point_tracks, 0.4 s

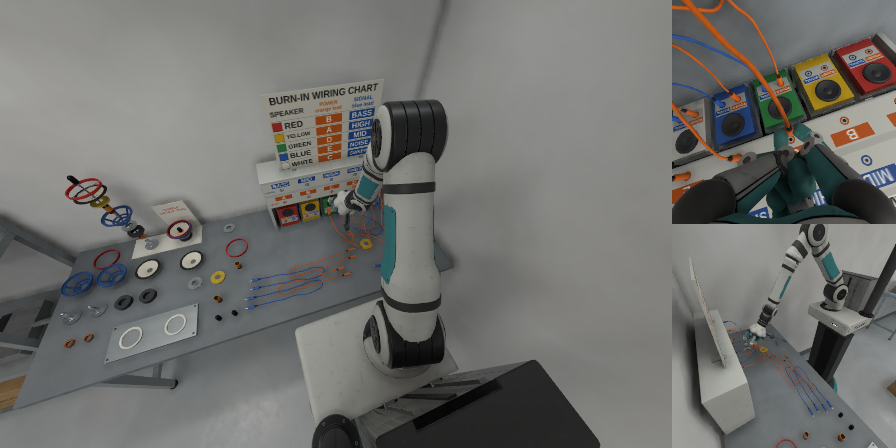R 8 -83 995, -33 1 94, -50 -85 -17, 25, tips 0 37 64, -16 13 80, 14 11 144, -6 2 139, 13 2 77. Base. Camera 918, 0 -61 -80
0: (347.3, 201.6, 0.882)
1: (339.4, 208.7, 0.999)
2: (334.3, 200.0, 0.991)
3: (0.000, 0.037, 0.064)
4: (-0.016, 0.013, 0.080)
5: (0.014, 0.011, 0.144)
6: (-0.006, 0.002, 0.139)
7: (0.013, 0.002, 0.077)
base: (0.000, 0.000, 0.000)

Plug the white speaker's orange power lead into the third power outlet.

0: (347.0, 194.8, 0.908)
1: (337.8, 200.9, 1.022)
2: (334.1, 195.7, 1.016)
3: (0.000, 0.034, 0.090)
4: (0.006, -0.002, 0.024)
5: (0.004, 0.006, 0.139)
6: (0.003, 0.004, 0.136)
7: (-0.005, 0.005, 0.020)
